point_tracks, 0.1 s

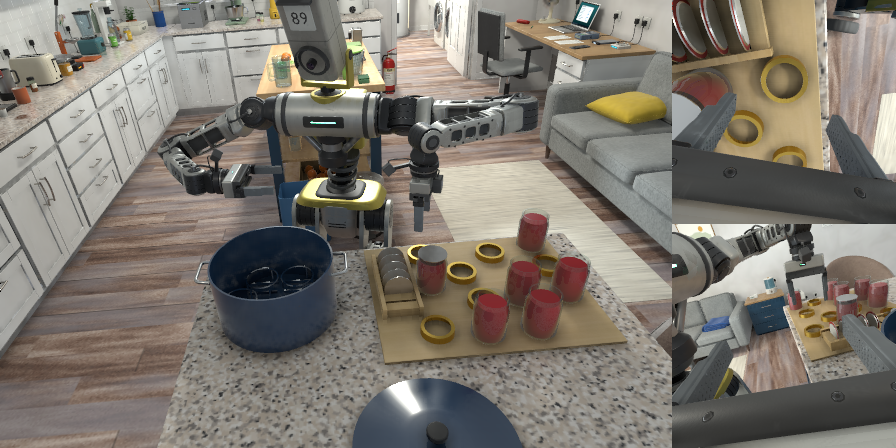R -164 -116 1220, 100 -2 -9, -7 53 -85, 110. L 217 -19 1171, 7 85 53, 32 -52 79, 91. Base. Camera 1664, -7 -85 -53
0: (227.8, 179.9, 1.231)
1: (276.8, 168.0, 1.275)
2: (267.7, 190.3, 1.165)
10: (422.7, 172.1, 1.108)
11: (425.1, 204.7, 1.215)
12: (417.2, 226.9, 1.127)
base: (0.000, 0.000, 0.000)

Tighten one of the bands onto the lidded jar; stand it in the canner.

0: (227.8, 179.9, 1.231)
1: (276.8, 168.0, 1.275)
2: (267.7, 190.4, 1.165)
10: (422.6, 174.7, 1.112)
11: (425.0, 206.9, 1.219)
12: (417.1, 229.2, 1.131)
